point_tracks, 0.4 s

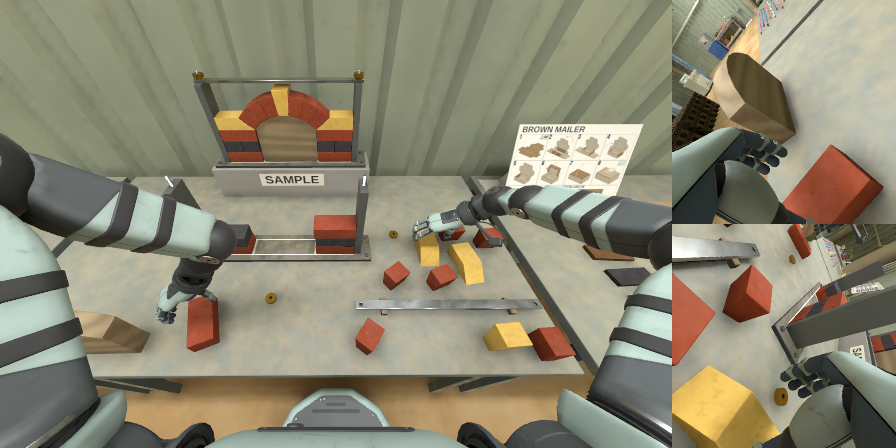R 284 38 670, 0 47 88, -100 -2 1, 74, tips 13 -4 105, 18 82 105, 3 83 106, -11 84 102. L -335 188 524, 0 67 75, 94 -25 22, 75, tips 13 5 105, 18 -82 105, 3 -83 105, -11 -83 102. Base. Head 0 48. Camera 606, 0 -67 -74
0: (447.6, 215.8, 0.564)
1: (445.8, 236.1, 0.670)
2: (414.1, 235.6, 0.671)
3: (0.013, -0.004, 0.105)
4: (0.018, 0.082, 0.105)
5: (0.003, 0.083, 0.106)
6: (-0.011, 0.084, 0.102)
10: (162.0, 278.9, 0.434)
11: (213.1, 297.1, 0.534)
12: (169.2, 310.4, 0.513)
13: (0.013, 0.005, 0.105)
14: (0.018, -0.082, 0.105)
15: (0.003, -0.083, 0.105)
16: (-0.011, -0.083, 0.102)
base: (0.000, 0.000, 0.000)
head: (-0.001, 0.837)

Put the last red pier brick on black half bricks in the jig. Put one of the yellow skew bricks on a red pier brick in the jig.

0: (449.9, 214.2, 0.573)
1: (447.6, 233.8, 0.680)
2: (416.5, 234.1, 0.680)
5: (0.004, 0.083, 0.106)
10: (162.8, 286.2, 0.436)
11: (213.7, 302.1, 0.537)
12: (169.5, 317.4, 0.513)
